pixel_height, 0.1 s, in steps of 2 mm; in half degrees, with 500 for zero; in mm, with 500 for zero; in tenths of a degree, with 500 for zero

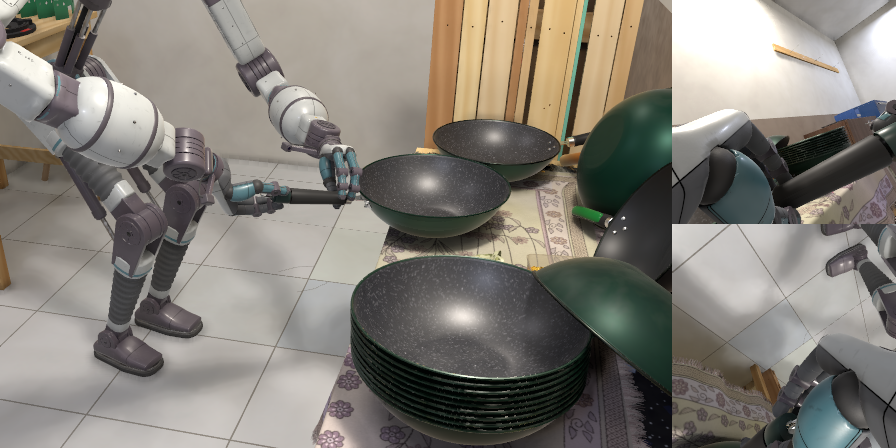R -119 678 1426, 92 19 33, -35 79 50, 27, tips 21 26 153, 30 72 155, 5 74 155. L 22 696 1481, 10 61 -79, -39 75 53, 23, tips 22 -37 153, 29 -80 155, 6 -80 154. Base. Camera 1347, 1 46 89, 100 -2 0

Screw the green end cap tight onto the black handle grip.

R276197335507501503485t502509498i500497499m500497499 L340195326500500500485t503480494i500514496m500507497 B500500500
